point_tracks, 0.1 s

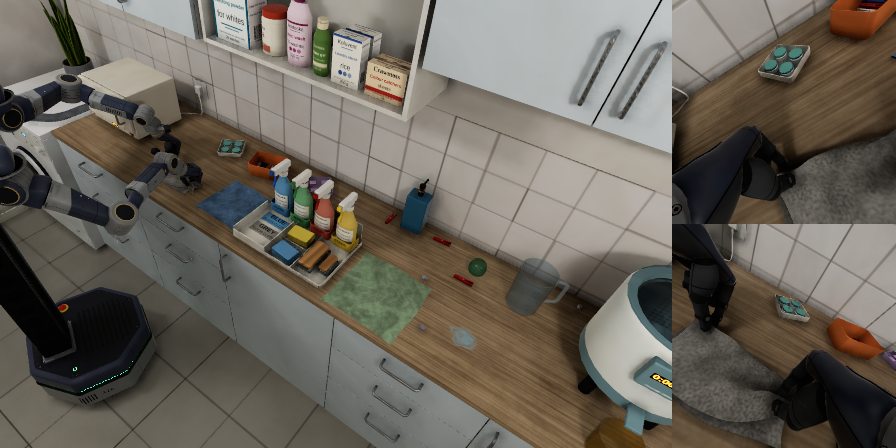R -621 -178 1804, -22 60 77, 58 -55 60, 0, tips 16 34 124, 17 52 125, 7 45 63, -10 43 56, -22 42 51. L -727 -286 1897, -10 90 42, -53 31 -79, 0, tips 15 -37 125, 16 -53 126, 6 -45 63, -10 -43 56, -22 -42 51. Base. Camera 1197, 7 -71 -70
0: (187.7, 161.1, 1.711)
1: (187.1, 182.3, 1.798)
2: (190.8, 180.0, 1.810)
3: (0.016, 0.034, 0.124)
4: (0.017, 0.052, 0.125)
5: (0.007, 0.045, 0.063)
6: (-0.010, 0.043, 0.056)
7: (-0.022, 0.042, 0.051)
10: (170.6, 132.4, 1.846)
11: (170.5, 159.4, 1.889)
12: (174.2, 158.6, 1.905)
13: (0.015, -0.037, 0.125)
14: (0.016, -0.053, 0.126)
15: (0.006, -0.045, 0.063)
16: (-0.010, -0.043, 0.056)
17: (-0.022, -0.042, 0.051)
base: (0.000, 0.000, 0.000)

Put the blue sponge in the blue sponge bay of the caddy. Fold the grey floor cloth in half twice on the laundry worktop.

0: (187.9, 162.7, 1.715)
1: (187.3, 183.9, 1.801)
2: (191.0, 181.6, 1.813)
3: (0.016, 0.046, 0.120)
4: (0.019, 0.039, 0.120)
5: (0.007, 0.044, 0.063)
7: (-0.021, 0.041, 0.051)
10: (171.1, 132.1, 1.848)
11: (170.9, 159.1, 1.891)
12: (174.7, 158.3, 1.907)
13: (0.016, -0.054, 0.119)
14: (0.019, -0.037, 0.120)
16: (-0.010, -0.044, 0.056)
17: (-0.021, -0.041, 0.052)
